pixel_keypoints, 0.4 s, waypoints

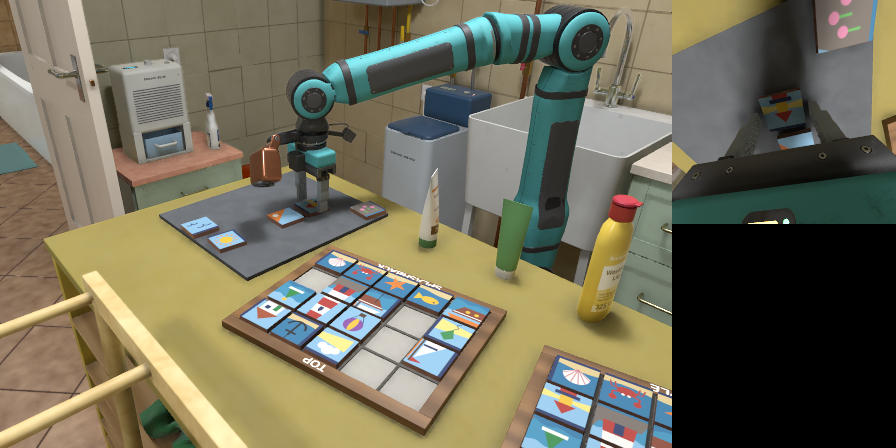R -51 -51 1106, -1 88 47, 60 38 -71, 66. Camera 507, 1 -88 -47

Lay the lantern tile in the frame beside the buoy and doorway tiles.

R474387504464456503487478503
